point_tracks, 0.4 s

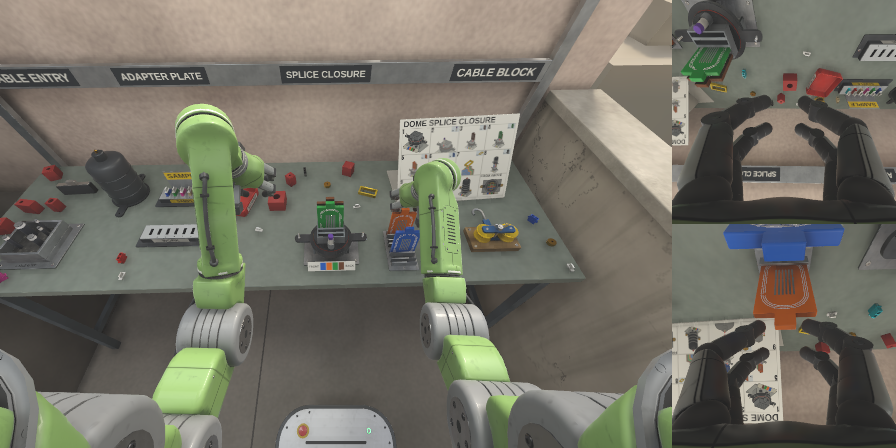R 214 -64 856, -1 13 99, -100 2 -2, 39, tips 18 -28 146, 18 28 146, -18 27 146, -18 -27 146. L -189 -89 659, 0 14 99, -100 0 0, 29, tips 18 23 147, 18 -22 146, -18 -22 146, -18 22 146. Base. Head 0 52. Camera 1598, 0 -61 -79
0: (417.5, 192.6, 0.737)
1: (415.2, 201.9, 0.857)
2: (395.8, 202.3, 0.855)
3: (0.018, -0.028, 0.146)
4: (0.018, 0.028, 0.146)
5: (-0.018, 0.027, 0.146)
6: (-0.018, -0.027, 0.146)
10: (236.9, 167.8, 0.540)
11: (243.9, 184.8, 0.659)
12: (264.8, 184.8, 0.659)
13: (0.018, 0.023, 0.147)
14: (0.018, -0.022, 0.146)
15: (-0.018, -0.022, 0.146)
16: (-0.018, 0.022, 0.146)
base: (0.000, 0.000, 0.000)
head: (-0.001, 0.909)

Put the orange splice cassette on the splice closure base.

0: (416.9, 193.0, 0.739)
1: (414.0, 202.3, 0.858)
2: (396.2, 202.6, 0.857)
3: (0.018, -0.024, 0.146)
4: (0.018, 0.024, 0.146)
5: (-0.018, 0.023, 0.146)
6: (-0.018, -0.023, 0.146)
10: (236.9, 167.8, 0.540)
11: (244.0, 184.8, 0.659)
12: (264.8, 184.8, 0.659)
14: (0.018, -0.023, 0.147)
15: (-0.018, -0.022, 0.147)
16: (-0.018, 0.022, 0.147)
